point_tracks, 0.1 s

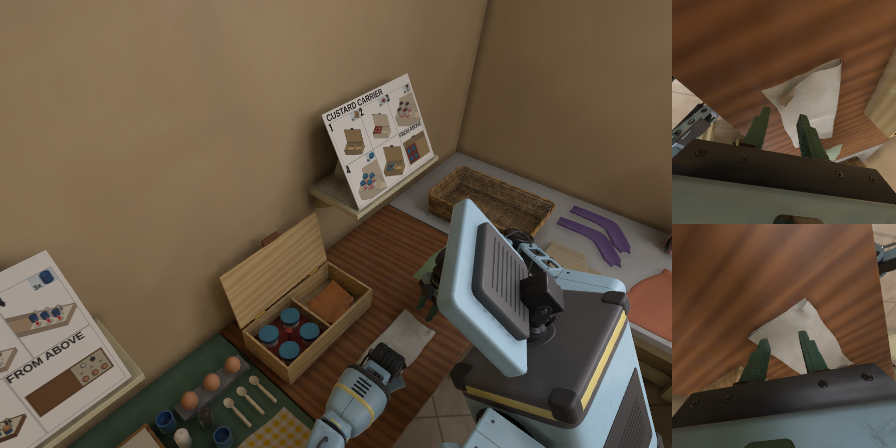R 279 276 1329, -26 80 54, 40 60 -70, 40. L 152 412 1174, 17 42 89, -33 -82 46, 38. Base. Camera 1141, 0 -76 -65
0: (438.7, 283.2, 1.265)
1: (418.6, 303.8, 1.350)
2: (429.0, 318.1, 1.308)
10: (387.0, 366.0, 1.067)
11: (385.7, 361.1, 1.187)
12: (393.9, 381.7, 1.161)
base: (0.000, 0.000, 0.000)

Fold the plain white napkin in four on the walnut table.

0: (434.4, 280.9, 1.263)
1: (416.7, 300.8, 1.354)
2: (425.4, 316.1, 1.307)
10: (390.0, 361.8, 1.068)
11: (387.6, 358.6, 1.188)
12: (394.0, 381.7, 1.157)
